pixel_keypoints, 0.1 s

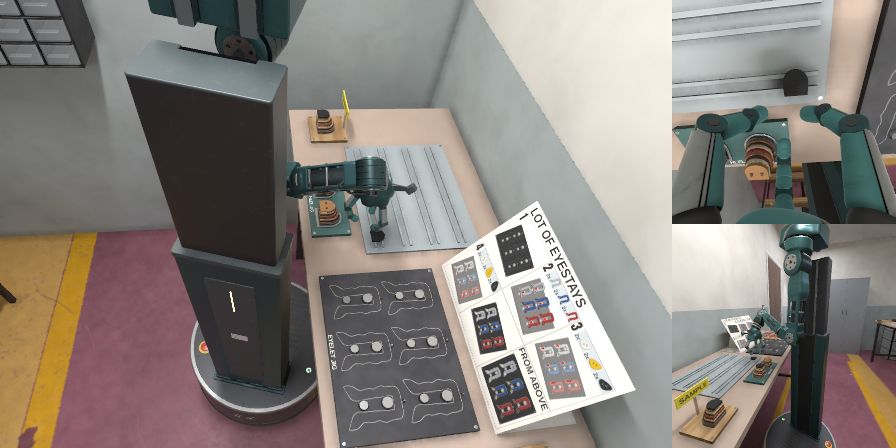R 83 -17 1167, -10 60 80, -46 68 -57, 44, tips 0 -30 153, 26 15 152, -26 15 152. Base. Camera 979, 10 -60 -80

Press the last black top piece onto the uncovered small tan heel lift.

R548459511544490510535514511t500500500i500500500m501500500 B500500500
